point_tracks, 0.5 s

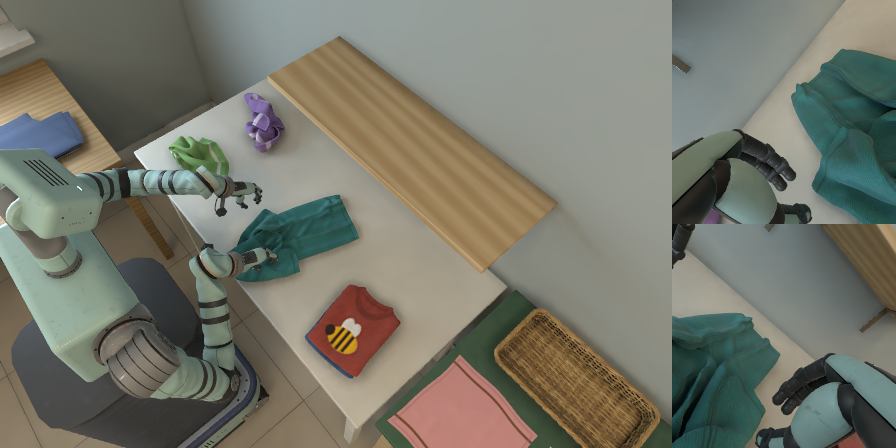R -200 111 1307, 20 36 91, 88 -48 0, 25, tips 13 21 105, 17 58 105, 4 58 105. L -260 -64 1426, 4 49 87, -84 48 -24, 24, tips 13 -21 104, 18 -58 105, 4 -58 105. Base. Camera 1276, 0 -51 -86
0: (248.2, 249.1, 1.198)
1: (256.9, 266.3, 1.307)
2: (270.8, 258.6, 1.307)
3: (0.013, 0.021, 0.105)
4: (0.017, 0.058, 0.105)
5: (0.004, 0.058, 0.105)
10: (241.7, 179.9, 1.321)
11: (243.6, 205.7, 1.421)
12: (256.3, 198.9, 1.431)
13: (0.013, -0.021, 0.104)
14: (0.018, -0.058, 0.105)
15: (0.004, -0.058, 0.105)
base: (0.000, 0.000, 0.000)

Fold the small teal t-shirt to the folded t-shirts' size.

0: (276.0, 243.3, 1.227)
1: (275.7, 264.2, 1.330)
2: (290.5, 259.2, 1.334)
3: (0.013, 0.020, 0.104)
4: (0.017, 0.057, 0.105)
10: (252.9, 181.3, 1.338)
11: (253.2, 207.9, 1.435)
12: (264.4, 199.9, 1.449)
14: (0.018, -0.057, 0.105)
